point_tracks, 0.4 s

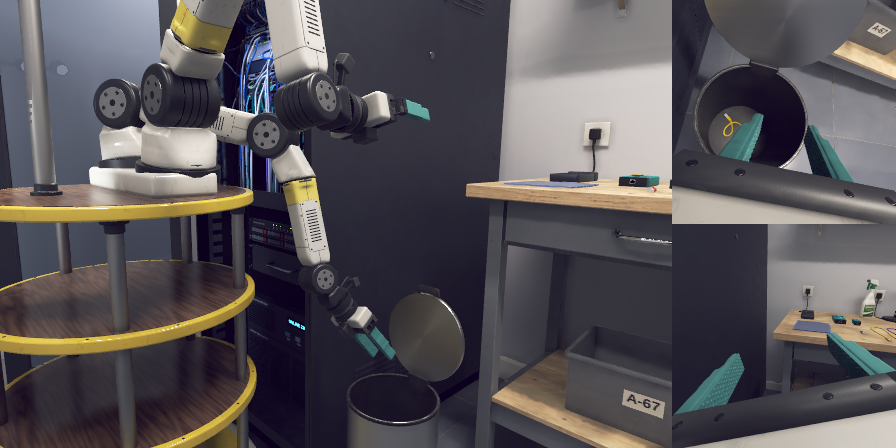R 116 -192 864, 61 -5 79, 78 -18 -61, 110. L 114 324 1129, 60 75 29, 57 -14 -81, 56. Camera 988, 1 -99 -16
0: (359.9, 115.7, 0.769)
1: (367.3, 134.3, 0.903)
2: (424.8, 113.5, 0.824)
10: (352.1, 318.4, 1.094)
11: (389.9, 352.3, 1.098)
12: (370.4, 349.4, 1.160)

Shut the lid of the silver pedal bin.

0: (359.9, 115.7, 0.769)
1: (367.3, 134.4, 0.903)
2: (424.8, 113.4, 0.824)
10: (352.5, 286.3, 1.052)
11: (393.7, 321.4, 1.047)
12: (372.0, 321.6, 1.115)
